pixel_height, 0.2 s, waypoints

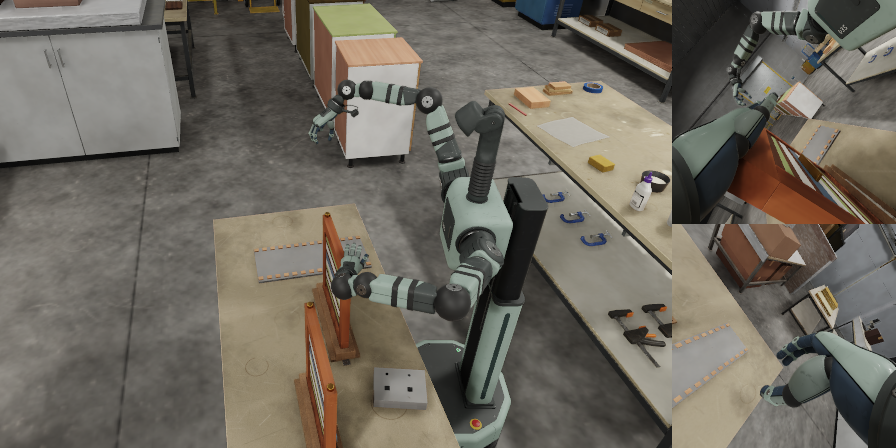R -34 945 1756, 0 100 0, -94 0 -35, 41, tips 12 12 104, 20 66 105, 5 66 105, -8 34 55. L 72 1107 1200, 7 87 48, -11 49 -87, 25, tips 47 -87 62, 23 -121 81, 4 -129 86, -15 -121 82. Base. Camera 1422, 1 61 79, 100 -2 0

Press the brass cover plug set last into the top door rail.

R321139476500500500499t500500500i500500500m500500500r500500499 L353275308501500498499t499500500i500500500m500500501r500500500 B500500500
